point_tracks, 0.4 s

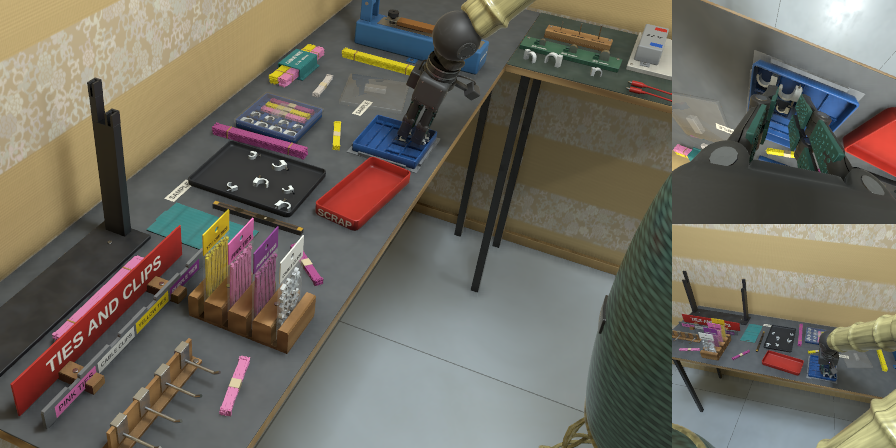R 157 -193 1591, -25 61 75, -41 64 -65, 26. Base. Camera 841, 8 -79 -60
0: (434.7, 81.3, 1.501)
1: (418.1, 119.7, 1.606)
2: (410.2, 132.6, 1.576)
base: (0.000, 0.000, 0.000)

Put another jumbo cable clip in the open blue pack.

0: (433.5, 86.4, 1.506)
1: (416.0, 124.7, 1.610)
2: (409.1, 136.0, 1.584)
